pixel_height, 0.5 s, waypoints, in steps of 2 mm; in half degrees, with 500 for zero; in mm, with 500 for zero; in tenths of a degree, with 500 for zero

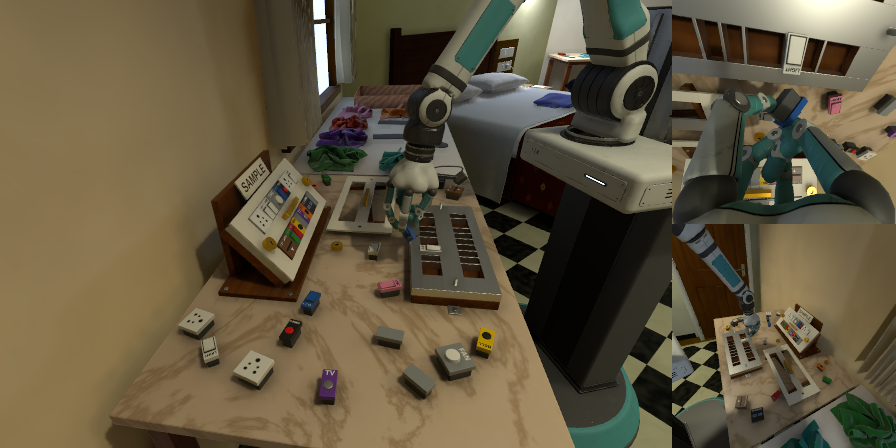R 136 405 678, -14 99 -7, -81 -16 -56, 24, tips 0 -28 147, -20 7 91, 9 14 148, -9 13 148, 14 4 117. Base. Camera 1294, -2 51 86, 100 5 0

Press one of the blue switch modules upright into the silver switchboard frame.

R376237434481586493485t500506497i500499502m499495498r501497499l502501497
